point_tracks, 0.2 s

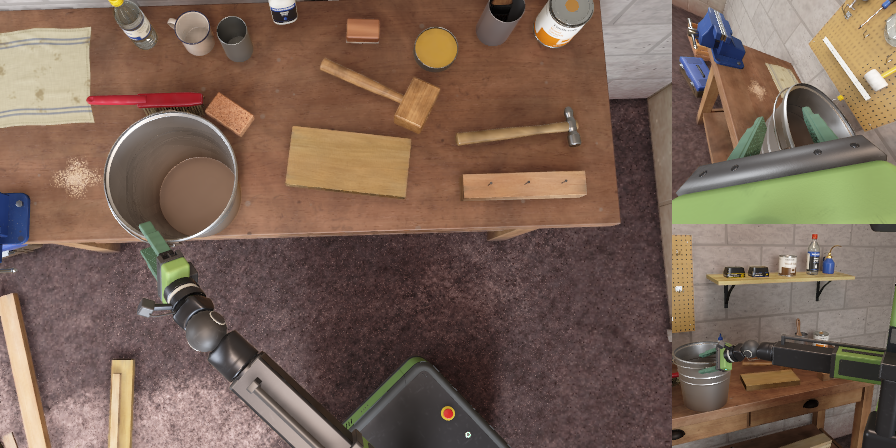R -385 35 1155, -59 -62 52, 19 -73 -66, 62. Camera 1406, -1 -13 -99
0: (172.5, 279.6, 1.093)
1: (147.4, 253.9, 1.182)
2: (146.0, 225.4, 1.128)

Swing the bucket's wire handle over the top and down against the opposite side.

0: (178.5, 291.9, 1.087)
1: (150.3, 266.4, 1.173)
2: (148.4, 238.4, 1.118)
